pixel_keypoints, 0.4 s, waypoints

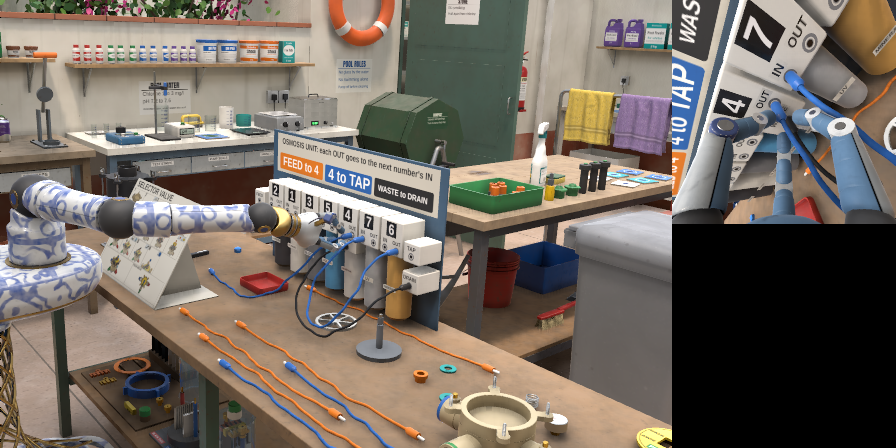R 4 36 1920, 73 20 66, -30 95 4, 23, tips 0 -19 147, 18 10 147, -17 10 146. Base. Camera 741, 4 -96 -26

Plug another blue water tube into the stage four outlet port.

R466505499503509500498528499t500500501i499500501m500499501 B500500500
